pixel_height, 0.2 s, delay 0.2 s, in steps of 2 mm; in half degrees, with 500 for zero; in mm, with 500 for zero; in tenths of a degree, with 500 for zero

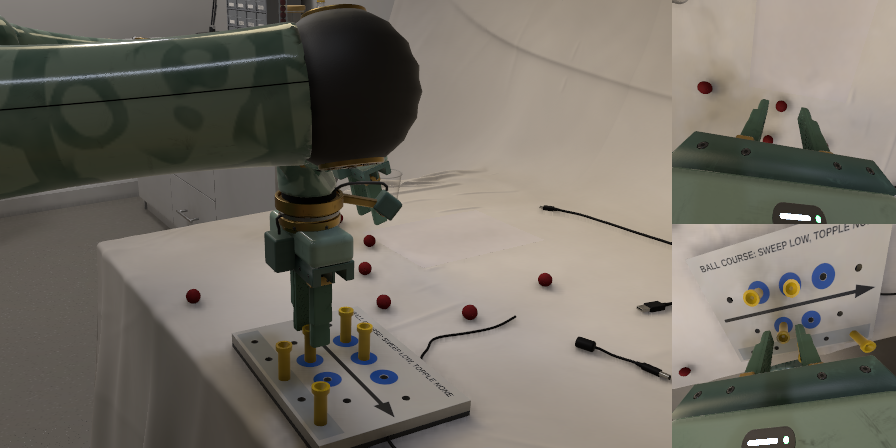R -26 366 696, 1 100 1, 45 0 -89, 32. L 57 366 1090, 23 96 12, 45 0 -89, 42. Base. Camera 1168, 0 34 94, 100 0 0

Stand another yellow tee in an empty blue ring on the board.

R295314413500500500500 L370210401 B500500500
